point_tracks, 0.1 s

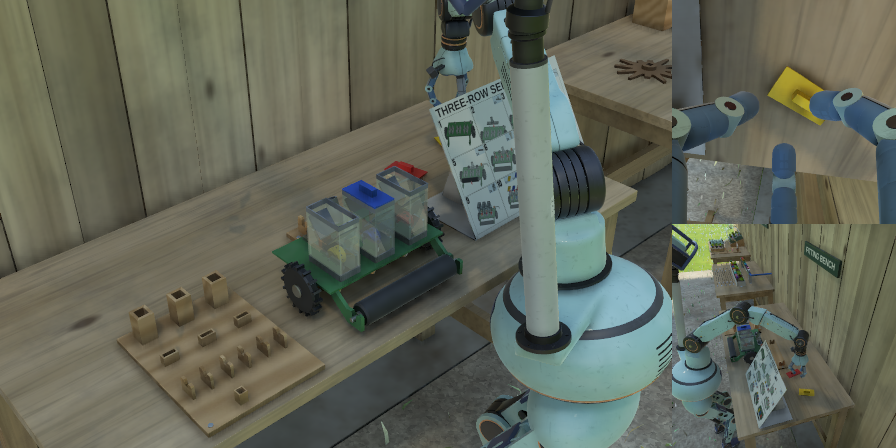R 281 -293 2104, 3 84 55, -35 -50 79, 40, tips 0 -28 146, 24 14 147, -24 14 147. Base. Camera 1054, -4 -84 -55
0: (452.1, 57.0, 2.039)
1: (455.6, 108.1, 2.081)
2: (444.4, 98.5, 2.128)
3: (0.000, -0.028, 0.146)
4: (0.024, 0.014, 0.147)
5: (-0.024, 0.014, 0.147)
base: (0.000, 0.000, 0.000)

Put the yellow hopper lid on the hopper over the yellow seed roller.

0: (455.1, 71.5, 2.096)
1: (458.3, 120.8, 2.139)
2: (448.0, 111.1, 2.186)
3: (0.000, -0.027, 0.146)
4: (0.024, 0.014, 0.146)
5: (-0.024, 0.014, 0.146)
